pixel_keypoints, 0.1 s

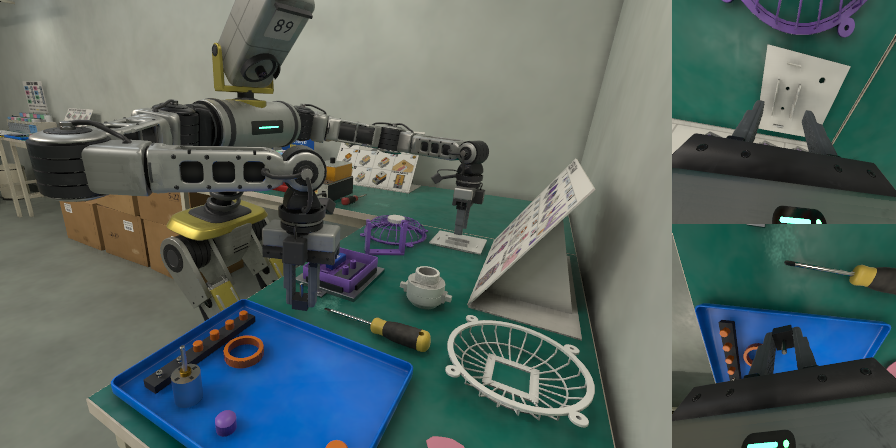R -56 118 561, -4 95 32, 98 9 -17, 25. L 354 9 977, -3 94 33, 50 -27 82, 54. Base. Camera 375, 3 -94 -33

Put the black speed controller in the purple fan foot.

R473484594467579586477581591 L630441500 B500500500
